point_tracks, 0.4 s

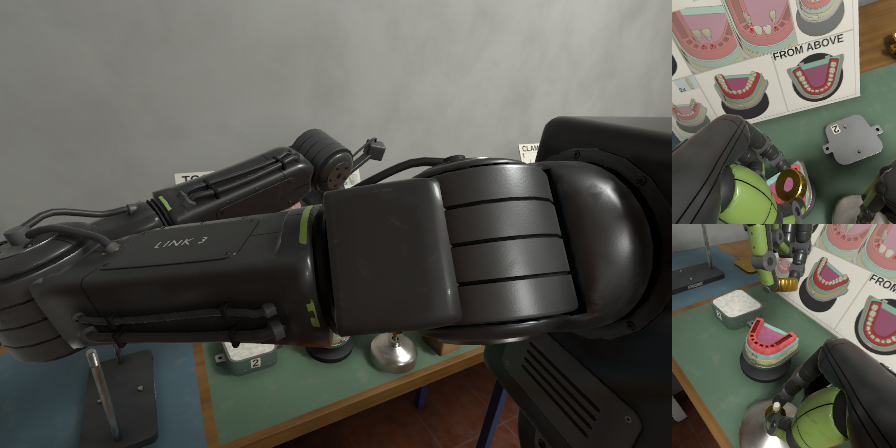R 108 166 620, -32 95 -1, -80 -27 53, 0, tips 15 34 125, 16 54 126, 6 44 64, -10 42 57, -22 42 52. L 11 72 608, 38 86 33, 53 9 -84, 16, tips 15 -25 124, 15 -66 125, 6 -45 63, -10 -43 56, -22 -41 51. Base. Camera 482, 4 -91 -41
0: (418.8, 253.0, 0.622)
1: (402.0, 320.3, 0.615)
2: (391.6, 315.5, 0.626)
3: (0.015, 0.034, 0.125)
4: (0.016, 0.054, 0.126)
5: (0.006, 0.044, 0.064)
6: (-0.010, 0.042, 0.057)
7: (-0.022, 0.042, 0.052)
10: (313.2, 203.6, 0.568)
11: (347.3, 267.1, 0.593)
12: (336.0, 263.2, 0.623)
13: (0.015, -0.025, 0.124)
14: (0.015, -0.066, 0.125)
15: (0.006, -0.045, 0.063)
16: (-0.010, -0.043, 0.056)
17: (-0.022, -0.041, 0.051)
base: (0.000, 0.000, 0.000)

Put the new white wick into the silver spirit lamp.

0: (417.6, 261.7, 0.629)
1: (400.9, 328.2, 0.623)
2: (390.8, 323.4, 0.633)
3: (0.016, 0.042, 0.123)
4: (0.018, 0.045, 0.123)
6: (-0.011, 0.042, 0.057)
7: (-0.021, 0.041, 0.052)
10: (313.3, 203.5, 0.568)
11: (344.8, 266.1, 0.599)
12: (338.4, 264.0, 0.616)
13: (0.017, -0.041, 0.120)
14: (0.017, -0.051, 0.120)
16: (-0.011, -0.042, 0.056)
17: (-0.021, -0.041, 0.052)
